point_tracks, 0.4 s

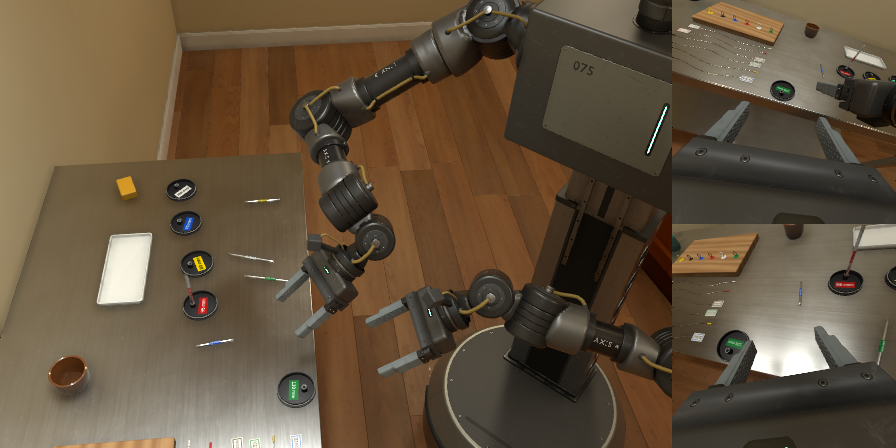R -79 164 1265, -71 68 18, -44 -63 64, 82. L 75 207 1170, -86 45 25, -17 -70 70, 92. Camera 1961, -1 -70 -71
0: (338.5, 268.5, 1.243)
1: (303.4, 332.2, 1.232)
2: (281.3, 292.7, 1.297)
10: (441.9, 314.8, 1.140)
11: (372.3, 318.2, 1.209)
12: (386.2, 372.3, 1.131)

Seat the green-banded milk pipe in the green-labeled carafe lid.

0: (336.7, 241.7, 1.289)
1: (291.5, 293.9, 1.293)
2: (284.8, 254.4, 1.364)
10: (391.1, 329.0, 1.147)
11: (324.7, 331.6, 1.216)
12: (335.2, 386.2, 1.138)
